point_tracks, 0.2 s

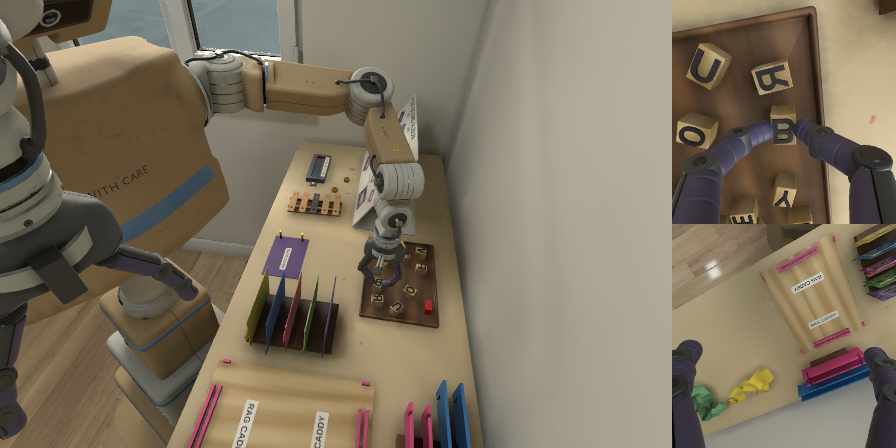R -189 101 294, -4 73 68, 61 -52 60, 126, tips 0 -74 146, 0 74 147. L 106 143 876, -4 73 68, -96 -21 17, 15, tips 0 16 146, 0 -16 146. Base. Camera 737, 4 -73 -68
0: (30.9, 244.7, 0.212)
1: (8.1, 417.7, 0.250)
2: (185.2, 288.4, 0.337)
3: (0.000, -0.074, 0.146)
4: (0.000, 0.074, 0.147)
10: (383.9, 247.3, 0.794)
11: (370.8, 278.5, 0.879)
12: (384.3, 281.8, 0.873)
13: (0.000, 0.016, 0.146)
14: (0.000, -0.016, 0.146)
base: (0.000, 0.000, 0.000)

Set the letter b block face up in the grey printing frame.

0: (29.9, 245.1, 0.212)
1: (7.6, 418.3, 0.250)
2: (185.0, 288.6, 0.337)
10: (377.8, 234.0, 0.787)
11: (368.0, 267.3, 0.871)
12: (376.1, 269.5, 0.866)
13: (0.000, 0.003, 0.141)
14: (0.000, 0.003, 0.138)
